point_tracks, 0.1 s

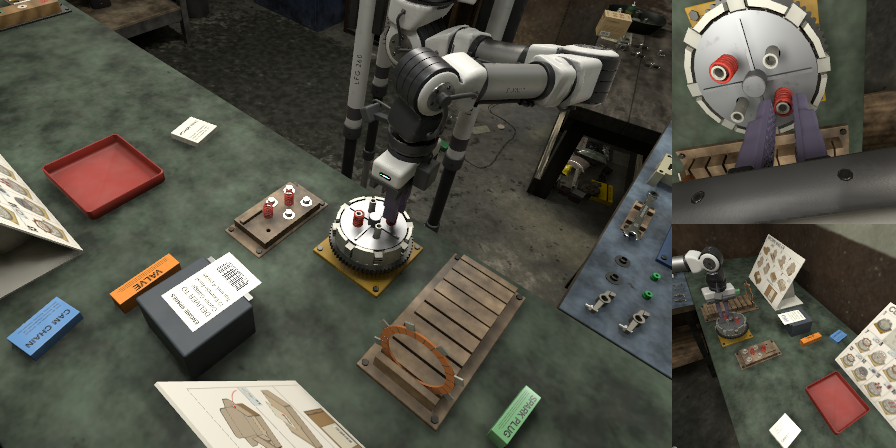R 94 -24 708, -7 67 74, 62 -55 55, 16. Base. Camera 610, 7 -67 -74
0: (408.2, 148.3, 0.619)
1: (387.4, 213.9, 0.698)
2: (399.9, 201.8, 0.718)
base: (0.000, 0.000, 0.000)

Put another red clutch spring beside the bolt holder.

0: (404.7, 126.9, 0.594)
1: (386.5, 194.8, 0.677)
2: (393.8, 188.1, 0.689)
